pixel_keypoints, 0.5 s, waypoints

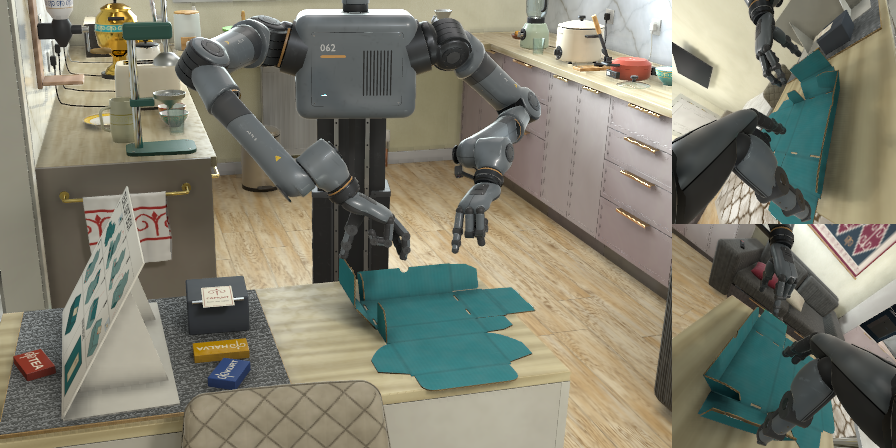R 75 57 1781, 0 96 29, 100 -3 7, 96, tips 17 -13 122, 29 106 124, 6 107 124, -13 40 67. L 294 44 1919, 2 99 11, 52 -11 85, 70, tips 17 13 122, 29 -104 124, 6 -44 75, -13 -40 67. Base. Camera 1686, 0 -94 -34

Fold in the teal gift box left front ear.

R551466507533553507568549508t500528502i498477501m500477500r500500500 L629453503635532496627536511t501473486i498520491m500500500r500500501 B500500500
